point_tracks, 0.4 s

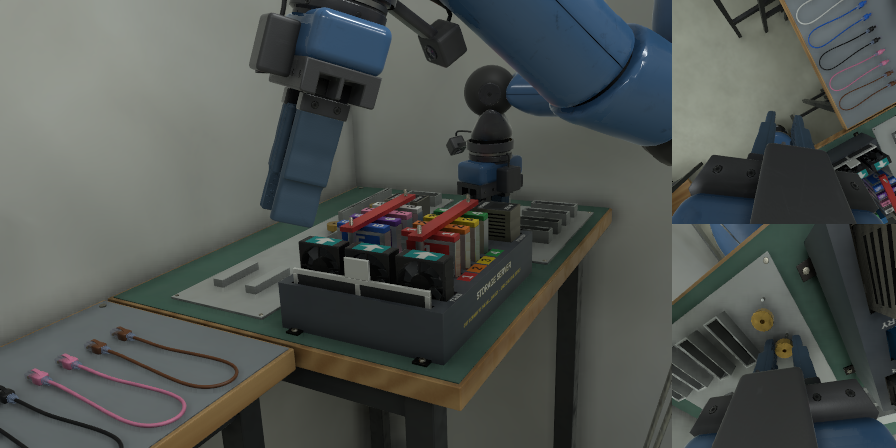R 241 18 1042, 7 95 29, -80 23 -55, 25. L -32 -16 454, -26 95 18, -29 -25 92, 25. Base. Camera 352, -7 -95 -29
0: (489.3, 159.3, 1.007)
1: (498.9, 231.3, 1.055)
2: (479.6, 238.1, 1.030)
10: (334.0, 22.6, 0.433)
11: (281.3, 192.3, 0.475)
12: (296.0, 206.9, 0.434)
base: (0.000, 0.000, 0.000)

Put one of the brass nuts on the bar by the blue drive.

0: (485.6, 128.0, 0.987)
1: (494.0, 203.2, 1.033)
2: (477.4, 208.7, 1.011)
